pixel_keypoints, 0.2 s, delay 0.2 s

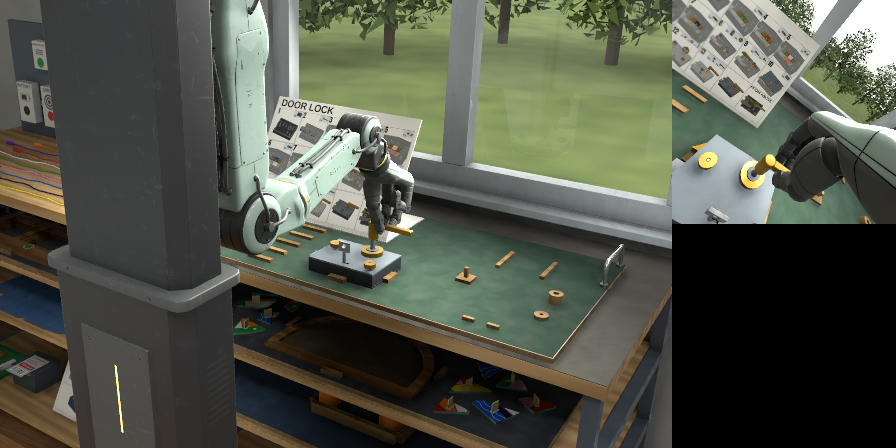R 101 -1 1673, 1 92 38, 58 -32 75, 8, tips 20 43 148, 29 69 150, 8 69 149, -14 52 67. Base. Camera 735, 1 -93 -37

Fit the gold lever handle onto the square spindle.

R547420500544502502549498499t506534485i497480491m499485492r500500500
